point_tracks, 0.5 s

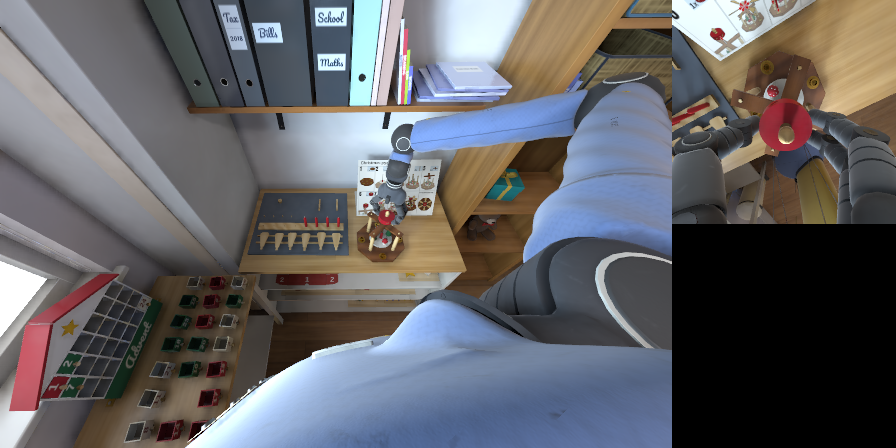R 220 -38 972, 3 59 80, 85 40 -33, 57, tips 0 -40 176, 15 39 178, -15 40 178. Base. Head -23 53. Camera 979, 0 -60 -80
0: (390.3, 194.9, 0.876)
1: (377.4, 210.7, 0.985)
2: (394.0, 217.7, 0.959)
3: (0.000, -0.040, 0.176)
4: (0.015, 0.039, 0.178)
5: (-0.015, 0.040, 0.178)
base: (0.000, 0.000, 0.000)
head: (-0.403, 0.926)

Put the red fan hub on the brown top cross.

0: (389.9, 196.7, 0.884)
1: (378.6, 212.8, 0.990)
2: (391.9, 218.4, 0.970)
3: (0.000, -0.023, 0.172)
4: (0.015, 0.027, 0.175)
5: (-0.015, 0.025, 0.175)
head: (-0.401, 0.925)
